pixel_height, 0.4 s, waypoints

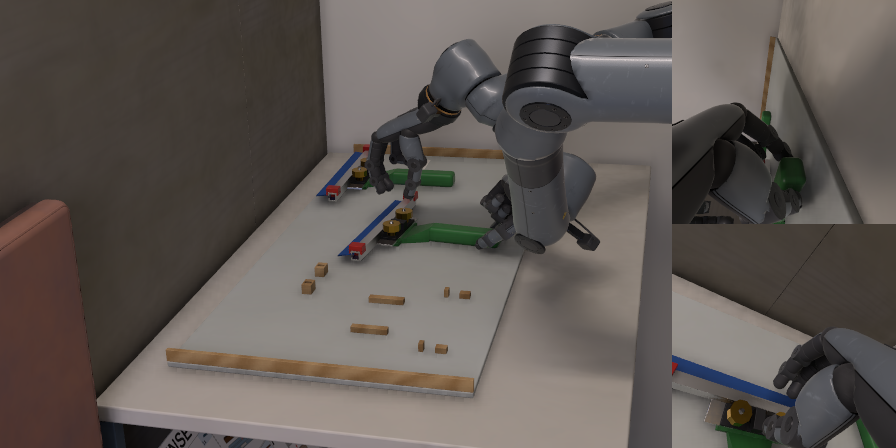R 65 560 1602, -4 100 3, -77 -5 64, 29, tips 17 24 124, 26 70 124, 6 70 125, -13 40 67. L 197 625 1553, -62 71 32, -28 18 -94, 10, tips 15 -27 123, 25 -64 125, 6 -45 63, -14 -43 56. Camera 650, -2 36 93, 100 5 0

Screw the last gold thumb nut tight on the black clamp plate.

R435147124498488497511t500495500i500505500m500505500r500500499 L486228033495500492490t507472490i498529487m500500500r500500500
